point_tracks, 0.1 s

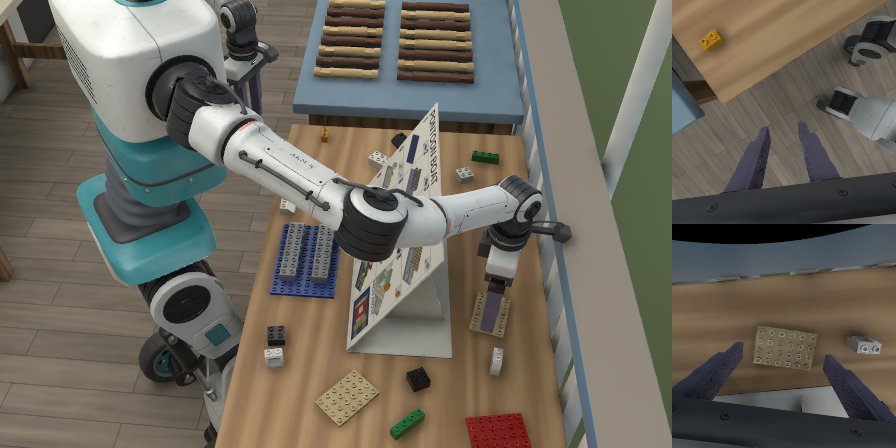R 295 141 1289, 2 70 71, -32 68 -66, 114. L -202 -260 1646, 1 70 71, -48 63 -61, 39. Base. Camera 1067, -1 -70 -71
0: (502.7, 255.5, 1.204)
1: (498.5, 272.5, 1.334)
2: (486.2, 326.1, 1.245)
10: (244.9, 70.8, 1.561)
11: (243.3, 120.8, 1.628)
12: (257.0, 107.5, 1.665)
base: (0.000, 0.000, 0.000)

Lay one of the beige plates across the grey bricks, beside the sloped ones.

0: (501.8, 259.7, 1.212)
1: (497.6, 276.2, 1.341)
2: (485.4, 329.7, 1.253)
